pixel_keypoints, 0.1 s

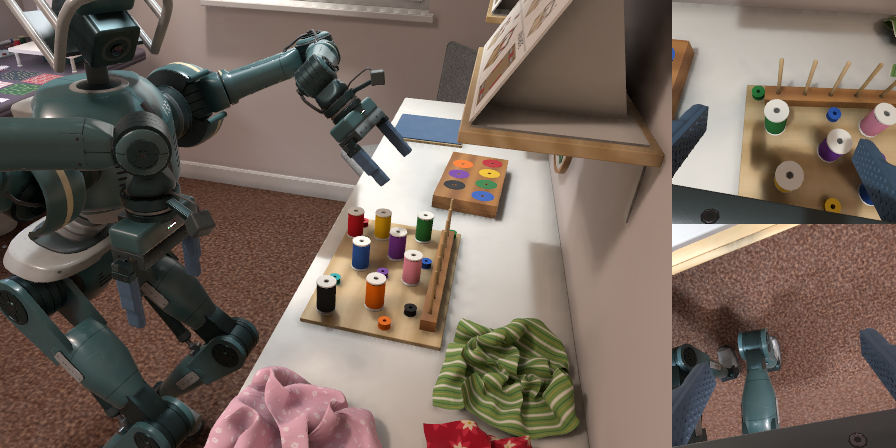R -225 89 735, -2 86 50, -37 46 -81, 110. L 105 -112 1012, 68 73 12, -43 52 -74, 110. Base. Camera 571, 3 -86 -50

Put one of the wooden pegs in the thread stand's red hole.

R318480500 L514335502549428497569387505 B500500500
